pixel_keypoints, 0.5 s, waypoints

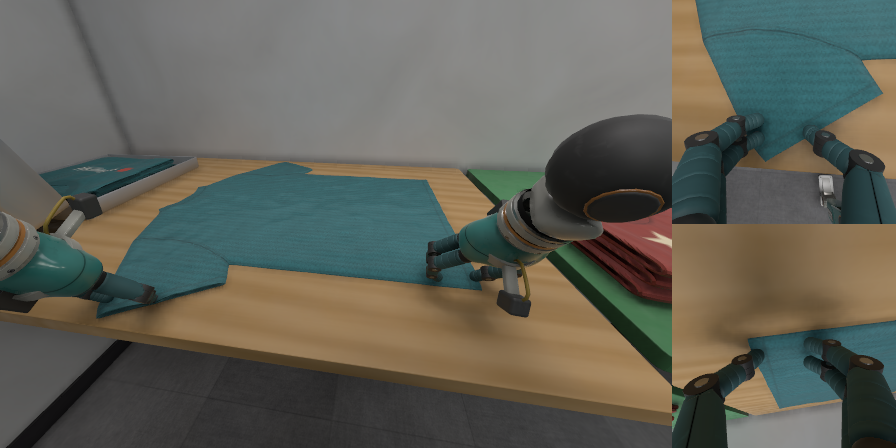R 191 75 373, -2 48 88, -98 -16 7, 43, tips 0 -30 145, 12 29 146, -12 29 146. L -294 96 336, -3 48 88, 98 18 -7, 42, tips 0 29 145, 12 -30 146, -12 -29 146. Base. Head 8 30. Camera 271, 0 -87 -50

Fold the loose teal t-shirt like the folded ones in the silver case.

R667524506635577505601567502t500505500i500496500m500496500 L205561506310608506275597502t500497501i500505500m500504500 B500500500
